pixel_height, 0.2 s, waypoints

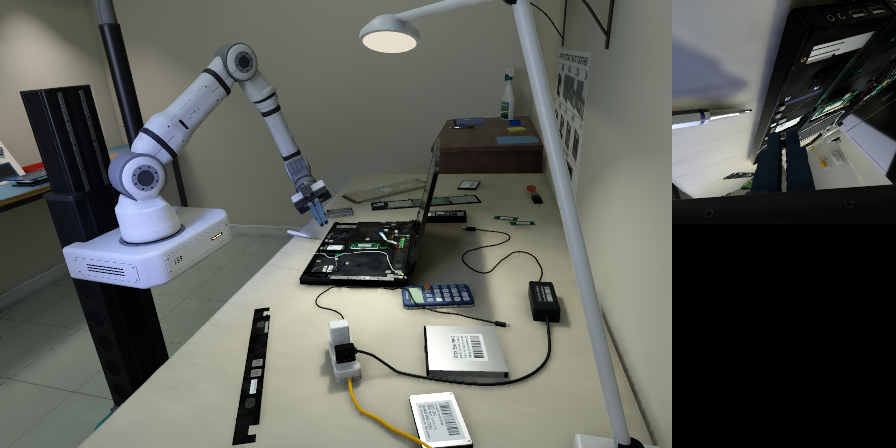R -80 448 1234, 32 55 -77, 91 -41 9, 4. Base. Camera 505, -3 35 94, 100 9 0

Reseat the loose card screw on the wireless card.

R323221059514525496503 B500500500
